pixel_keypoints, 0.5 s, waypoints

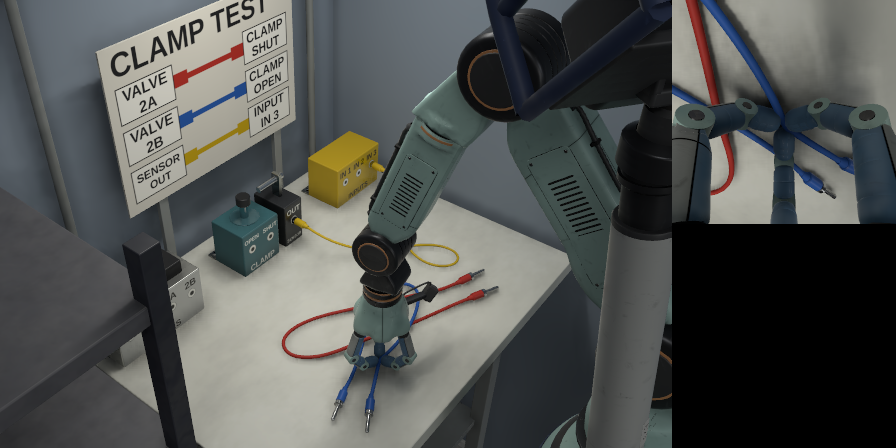R 71 225 1250, 1 79 61, -2 61 -79, 7, tips 0 -12 132, 9 5 132, -10 6 132. Base. Camera 954, 0 -79 -62

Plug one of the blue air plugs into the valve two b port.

R559633492555705490558718495t500503499i495498497m505497497 B500500500
